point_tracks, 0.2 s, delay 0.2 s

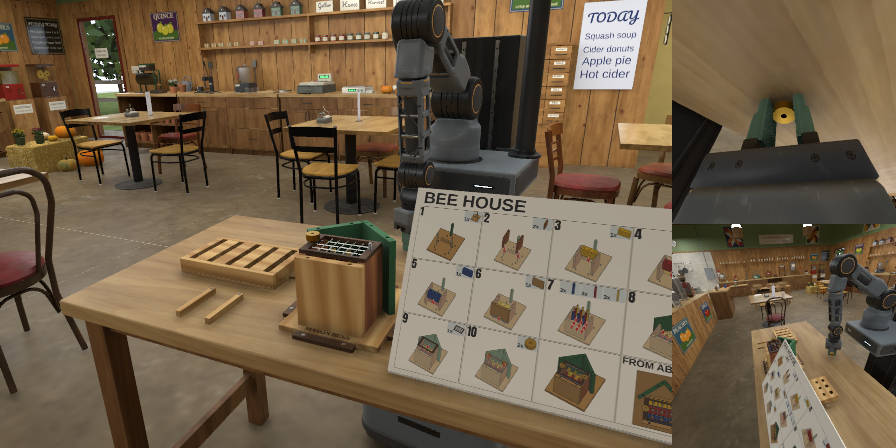R 201 55 1199, 3 94 33, -82 22 -54, 24. Base. Camera 468, -3 -94 -33
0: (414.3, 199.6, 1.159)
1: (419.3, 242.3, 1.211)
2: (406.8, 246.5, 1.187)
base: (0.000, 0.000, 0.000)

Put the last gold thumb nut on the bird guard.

0: (414.5, 193.8, 1.154)
1: (418.4, 237.3, 1.204)
2: (408.1, 240.6, 1.184)
